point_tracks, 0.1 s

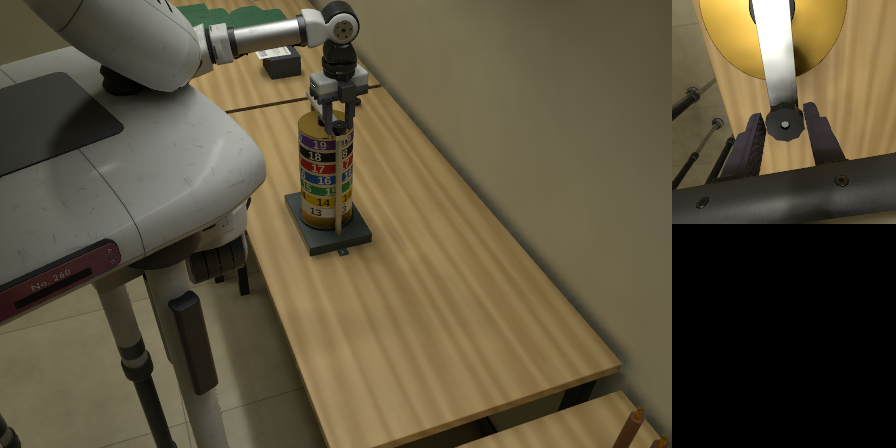R 6 -208 1323, -1 76 65, 90 -28 34, 37. Base. Camera 1034, 0 -76 -65
0: (338.2, 72.2, 1.246)
1: (325.5, 127.5, 1.314)
2: (349.7, 121.3, 1.333)
base: (0.000, 0.000, 0.000)

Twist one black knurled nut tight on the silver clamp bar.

0: (338.2, 72.3, 1.246)
1: (333.0, 124.5, 1.323)
2: (342.5, 124.4, 1.324)
